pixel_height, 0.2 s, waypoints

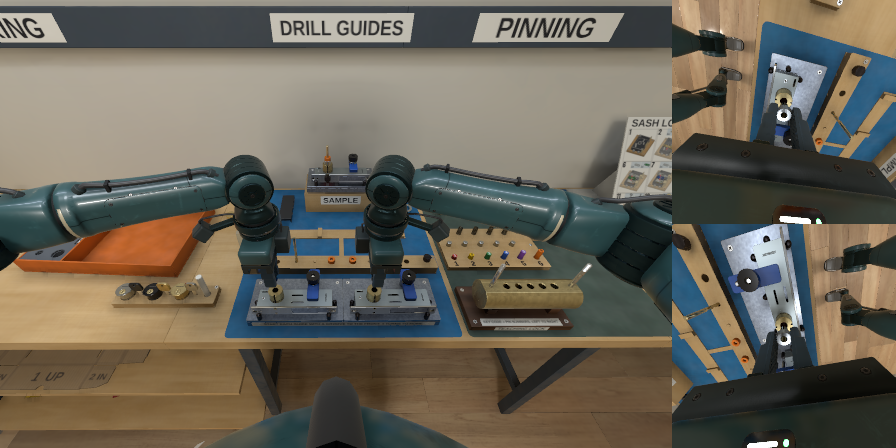R 78 423 333, 0 100 0, 1 0 -100, 19. L -122 423 333, 0 100 0, 0 0 100, 19. Base. Head 0 41. Camera 547, 0 66 75, 100 0 0

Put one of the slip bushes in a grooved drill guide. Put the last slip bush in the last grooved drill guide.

R376278112501500501490 L271278112500500499490 B500500500 E499499
